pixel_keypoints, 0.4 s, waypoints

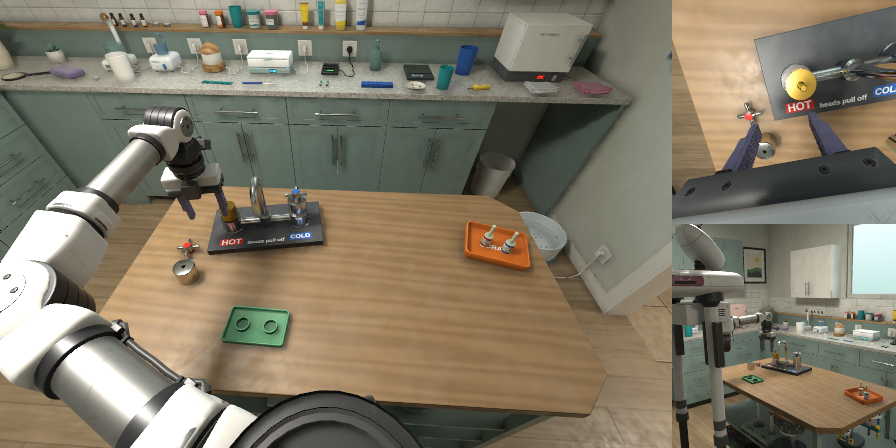R -307 -29 707, 0 69 73, 99 -11 10, 66. Base. Head -4 46. Camera 1460, 0 -70 -72

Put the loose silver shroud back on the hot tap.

R319496447323555450362547455
